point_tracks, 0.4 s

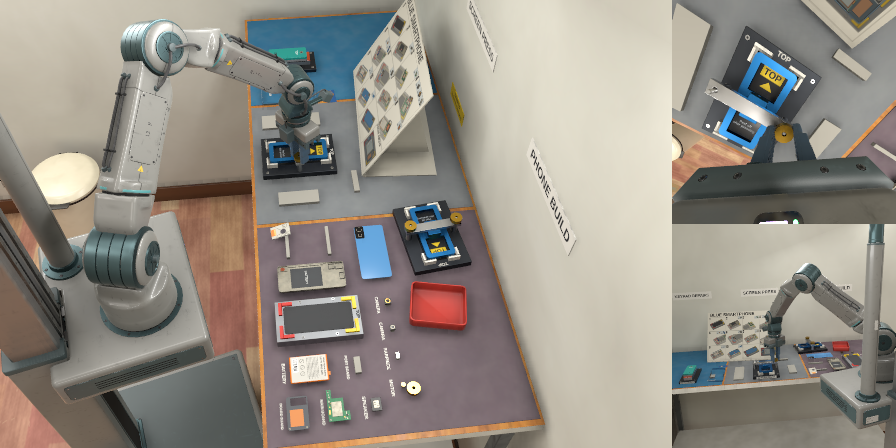R -91 -173 1628, 1 61 79, 69 57 -45, 25. Base. Camera 1238, 0 -62 -78
0: (296.1, 118.0, 1.533)
1: (292.7, 148.8, 1.638)
2: (304.6, 158.4, 1.618)
base: (0.000, 0.000, 0.000)

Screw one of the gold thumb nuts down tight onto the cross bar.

0: (296.2, 117.7, 1.534)
1: (290.0, 146.6, 1.643)
2: (306.7, 160.0, 1.615)
base: (0.000, 0.000, 0.001)
